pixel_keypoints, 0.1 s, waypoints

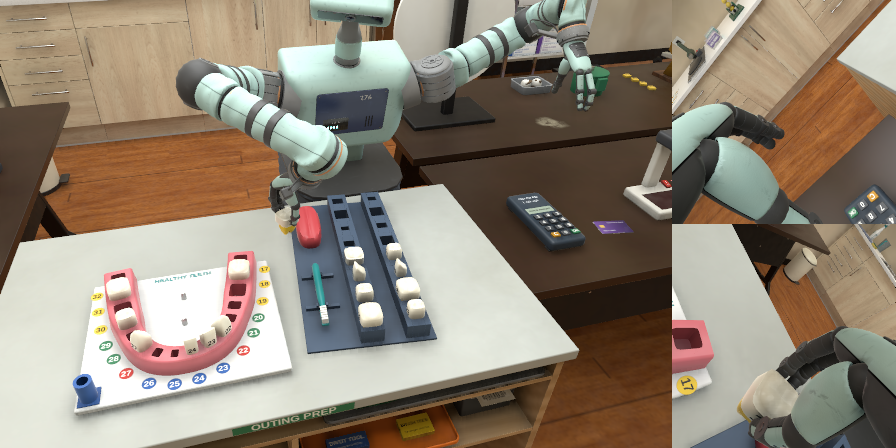R -99 -17 1045, 0 81 59, -65 -44 62, 32, tips 13 16 104, 18 61 105, 4 61 105. L 511 -278 1151, 0 81 58, -26 -56 78, 81, tips 13 10 103, 18 -89 104, 3 -90 105. Base. Camera 733, 0 -81 -58

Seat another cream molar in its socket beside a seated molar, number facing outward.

R428411492441494501425485485t502521494i499488497m499491497 L745228500716298500744324500 B501501500
